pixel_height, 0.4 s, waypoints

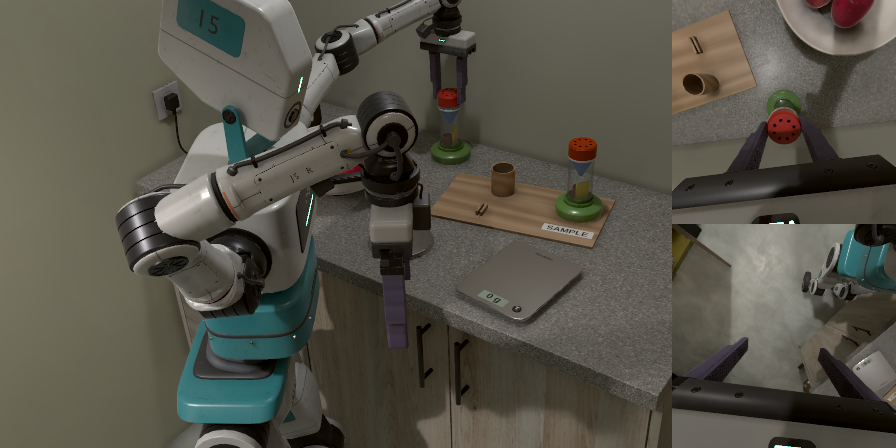R 17 693 867, 0 100 0, 9 0 100, 128. L 194 904 1932, 0 100 0, -79 0 62, 58. Base. Camera 1076, -5 54 84, 100 10 0

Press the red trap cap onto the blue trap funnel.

R399302383 L448095169499500501492 B500500500
